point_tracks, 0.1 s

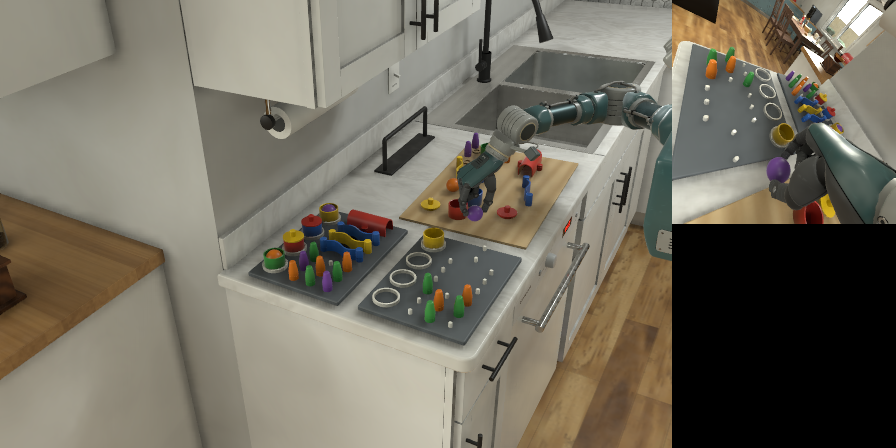R 334 -35 1685, 5 85 52, -95 20 -24, 20, tips 15 22 124, 14 70 125, 6 44 65, -10 41 58, -21 40 52. Base. Camera 955, -5 -85 -52
0: (476.9, 163.5, 1.623)
1: (481.5, 206.8, 1.689)
2: (466.6, 210.0, 1.680)
3: (0.015, 0.022, 0.124)
4: (0.014, 0.070, 0.125)
5: (0.006, 0.044, 0.065)
6: (-0.010, 0.041, 0.058)
7: (-0.021, 0.040, 0.052)
base: (0.000, 0.000, 0.000)

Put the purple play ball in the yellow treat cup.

0: (456.6, 166.5, 1.612)
1: (458.9, 210.6, 1.677)
2: (449.5, 212.5, 1.671)
3: (0.015, 0.034, 0.122)
4: (0.016, 0.059, 0.123)
5: (0.006, 0.044, 0.063)
6: (-0.010, 0.041, 0.057)
7: (-0.021, 0.041, 0.051)
